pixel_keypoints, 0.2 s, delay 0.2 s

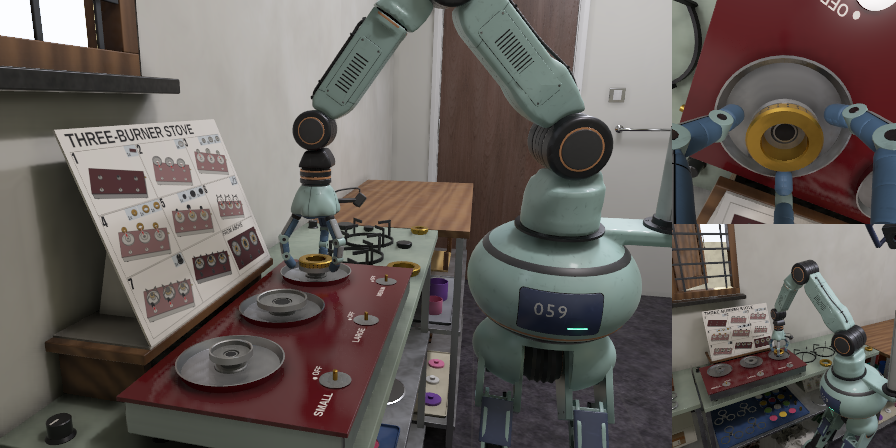R -39 69 1041, 0 97 23, -26 22 -94, 79, tips 0 -48 147, 41 24 147, -42 24 147. Base. Camera 408, 0 -97 -23

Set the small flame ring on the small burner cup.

R485439510492519512477539508t500500500i500500500m499501500 B500500500
